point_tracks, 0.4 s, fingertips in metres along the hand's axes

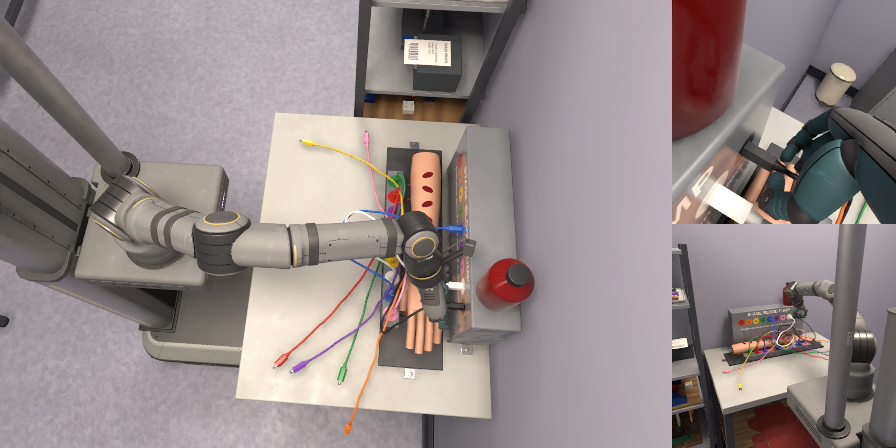R 213 159 928, 41 20 89, -8 98 -18, 6, tips 15 26 90, 15 53 91, 5 36 62. Base. Camera 1901, -1 -35 -94
0: (429.9, 301.4, 0.821)
1: (444.3, 297.6, 0.931)
2: (443.8, 311.1, 0.926)
3 thumb: (0.015, 0.026, 0.090)
4 index: (0.015, 0.053, 0.091)
5 middle: (0.005, 0.036, 0.062)
base: (0.000, 0.000, 0.000)

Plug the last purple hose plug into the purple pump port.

0: (418.2, 295.1, 0.786)
1: (437.8, 296.0, 0.892)
2: (435.2, 309.8, 0.887)
5 middle: (0.005, 0.037, 0.063)
